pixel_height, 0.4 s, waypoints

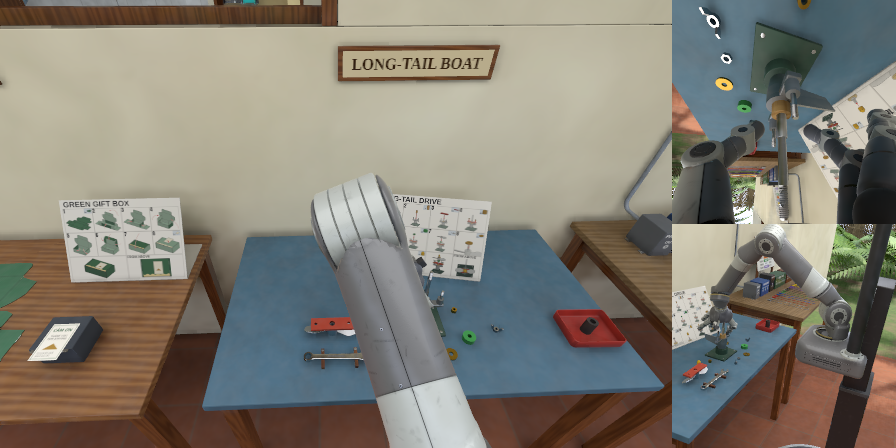R 257 767 628, 52 83 22, -30 -7 95, 53, tips 0 -39 176, 30 112 167, 0 37 178, -30 112 167. Base. Camera 927, 0 63 78, 100 0 0

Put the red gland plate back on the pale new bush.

R370296156499514500504t500498500i500513490m500502501r500512490 B500500500
